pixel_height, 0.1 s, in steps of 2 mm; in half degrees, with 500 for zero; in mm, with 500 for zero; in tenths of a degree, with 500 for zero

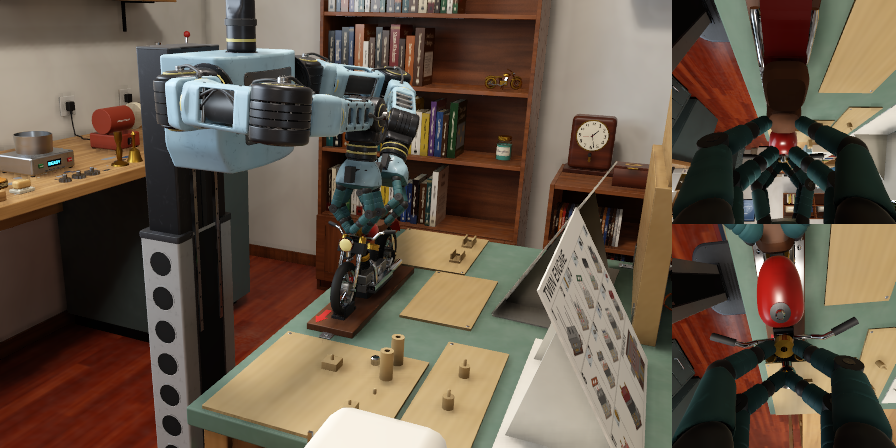R 45 391 1251, -6 99 -12, 88 0 -47, 13, tips 18 -15 130, 19 15 130, -19 6 127, -19 -4 127. L 97 399 1365, -24 79 -57, 92 -1 -40, 22, tips 18 19 130, 19 -20 130, -19 -13 128, -19 13 128. Base. Camera 1370, 1 29 96, 100 -2 0

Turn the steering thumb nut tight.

R351226490500544500487t500526486i500460473m500472480r500528479 L377217483500500500485t500496499i498506499m500500500r500500500 B500500500
